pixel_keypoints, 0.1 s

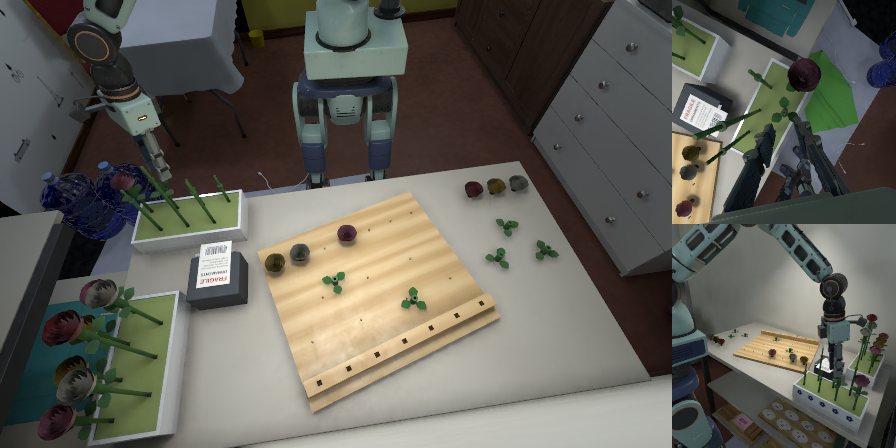R -421 -133 740, -7 64 77, -77 -53 37, 34. Base. Camera 1524, -5 -53 -85

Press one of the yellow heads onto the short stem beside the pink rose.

R321328509351408502331385516 B500500500
